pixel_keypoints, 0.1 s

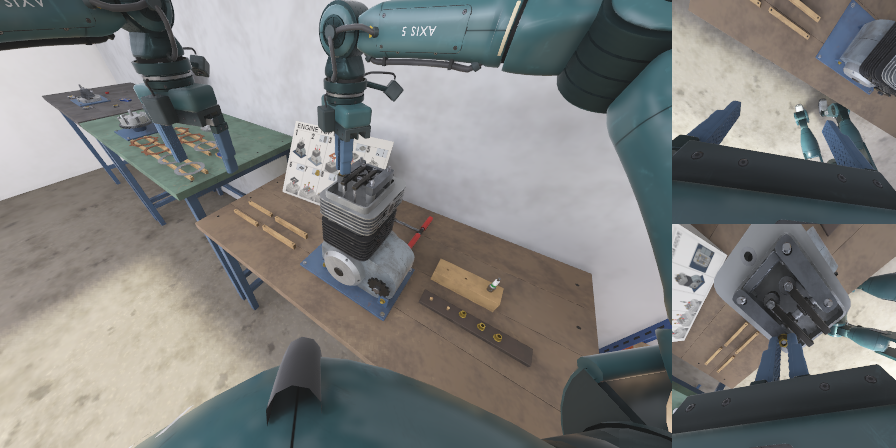R 15 -119 457, 0 74 68, 38 62 -68, 11. L -244 -119 416, 0 73 68, 94 23 -25, 110. Base. Head -7 43. Camera 582, 0 -73 -68

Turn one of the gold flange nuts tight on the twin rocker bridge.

R509315501505404515508420487 L336292501397412501342395501 B500500500 E501500
